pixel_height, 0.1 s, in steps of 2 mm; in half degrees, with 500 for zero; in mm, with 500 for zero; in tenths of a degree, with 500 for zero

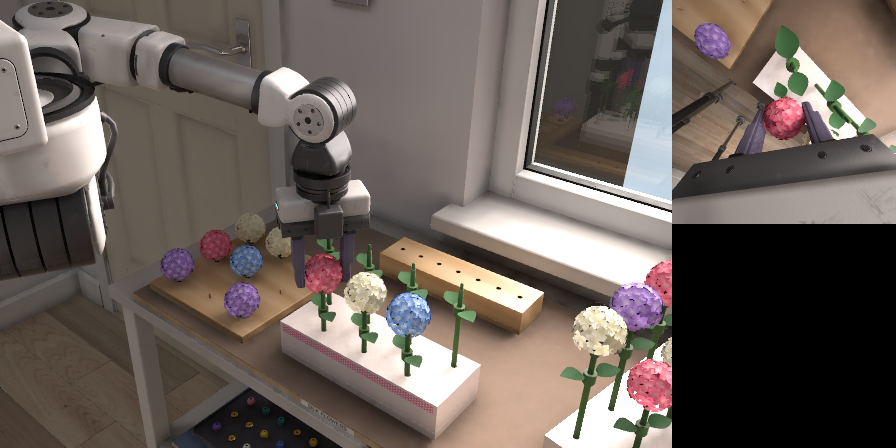R -18 500 773, -1 100 0, 97 1 24, 49. Base. Camera 1408, 0 48 88, 100 0 0

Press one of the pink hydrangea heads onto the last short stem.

R322270456500500500495
